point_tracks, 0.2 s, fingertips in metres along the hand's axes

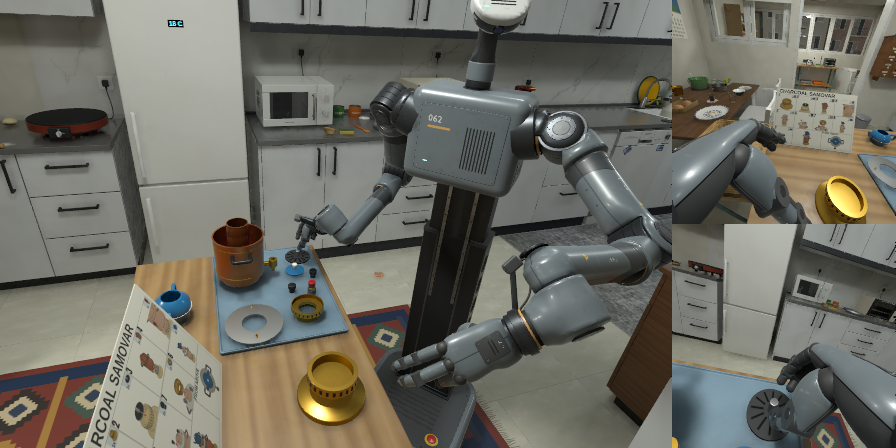R -119 59 1369, -44 73 52, -3 -59 81, 33, tips 16 22 124, 26 71 125, 6 72 125, -13 40 67. L 148 211 652, -43 42 80, 79 -26 56, 96, tips 17 13 122, 29 -106 123, 6 -107 125, -13 -41 67. Base. Camera 781, 5 -88 -47
0: (314.6, 213.9, 1.307)
1: (299.4, 245.4, 1.348)
2: (299.9, 235.6, 1.390)
3 thumb: (0.016, 0.022, 0.124)
4 index: (0.026, 0.071, 0.125)
5 middle: (0.006, 0.072, 0.125)
6 ring: (-0.013, 0.040, 0.067)
10: (480.8, 340.6, 0.556)
11: (450.3, 340.1, 0.684)
12: (402.0, 371.8, 0.620)
13 thumb: (0.017, 0.013, 0.122)
14 index: (0.029, -0.106, 0.123)
15 middle: (0.006, -0.107, 0.125)
16 ring: (-0.013, -0.041, 0.067)
base: (0.000, 0.000, 0.000)

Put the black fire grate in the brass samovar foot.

0: (313.1, 215.2, 1.320)
1: (297.4, 246.0, 1.361)
2: (299.1, 236.7, 1.404)
6 ring: (-0.013, 0.041, 0.066)
10: (480.3, 340.3, 0.556)
11: (449.9, 339.9, 0.684)
12: (401.7, 371.6, 0.619)
14 index: (0.029, -0.106, 0.124)
16 ring: (-0.013, -0.040, 0.068)
